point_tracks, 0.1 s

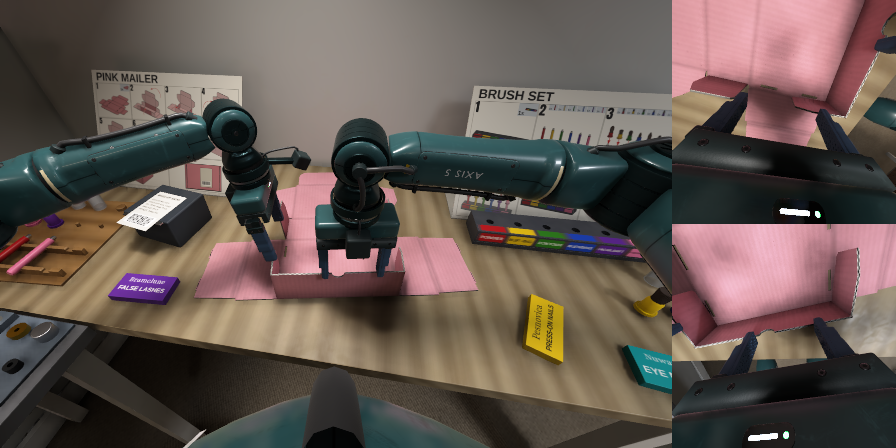R 28 74 446, 0 74 67, 100 -3 3, 80. L -117 18 512, 14 74 66, 3 66 -75, 96. Base. Head 0 42. Camera 1219, 0 -75 -67
0: (355.5, 212.3, 0.365)
1: (321.5, 269.0, 0.444)
2: (381.9, 267.1, 0.447)
10: (250.9, 178.9, 0.433)
11: (268.3, 255.8, 0.469)
12: (276.9, 213.1, 0.555)
base: (0.000, 0.000, 0.000)
head: (-0.006, 0.733)

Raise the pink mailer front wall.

0: (354.9, 220.6, 0.378)
1: (321.9, 275.1, 0.456)
2: (380.7, 273.1, 0.459)
10: (257.3, 158.3, 0.436)
11: (269.5, 234.5, 0.477)
12: (277.0, 198.4, 0.556)
